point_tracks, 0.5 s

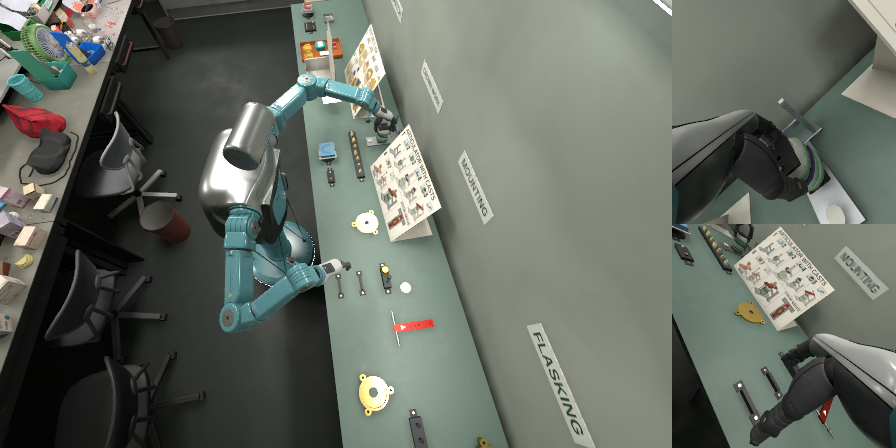R -14 184 1025, 3 44 90, 86 -47 20, 96, tips 15 -12 123, 21 106 124, 4 106 125. L 243 -485 1433, 3 42 91, -99 13 -3, 52, tips 16 -11 125, 21 -78 125, 4 -78 125. Base. Camera 1168, -3 -44 -90
0: (329.4, 263.0, 0.917)
1: (317.2, 281.3, 1.013)
2: (344.6, 265.3, 1.036)
3: (0.015, -0.012, 0.123)
4: (0.021, 0.106, 0.124)
5: (0.004, 0.106, 0.125)
10: (385.6, 109.8, 1.324)
11: (375.5, 129.1, 1.431)
12: (389.4, 127.3, 1.434)
13: (0.016, -0.011, 0.125)
14: (0.021, -0.078, 0.125)
15: (0.004, -0.078, 0.125)
base: (0.000, 0.000, 0.000)

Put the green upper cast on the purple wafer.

0: (329.4, 263.0, 0.917)
1: (317.2, 281.3, 1.013)
2: (344.5, 265.3, 1.036)
10: (385.5, 110.1, 1.325)
11: (373.7, 129.6, 1.433)
12: (391.2, 127.4, 1.435)
13: (0.016, 0.000, 0.124)
14: (0.021, -0.091, 0.125)
15: (0.004, -0.091, 0.125)
